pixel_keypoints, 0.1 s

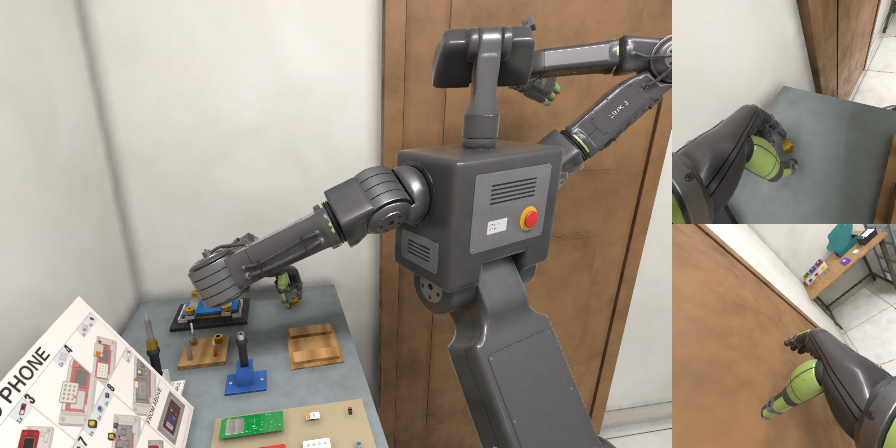R 516 -376 1064, 10 -18 98, 98 21 -6, 96, tips 15 -12 123, 21 106 124, 4 106 125, -13 107 122, -28 104 102. L -121 217 1132, 23 95 20, -45 29 -84, 24, tips 15 -20 124, 15 -74 125, 6 -44 74, -10 -40 66, -22 -39 59. Base. Camera 578, -2 -95 -32

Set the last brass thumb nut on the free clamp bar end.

R709277500668284500711296500 L441554509454616504460607498t500500500i500500500m500500500r500500500l501500499 B500500500
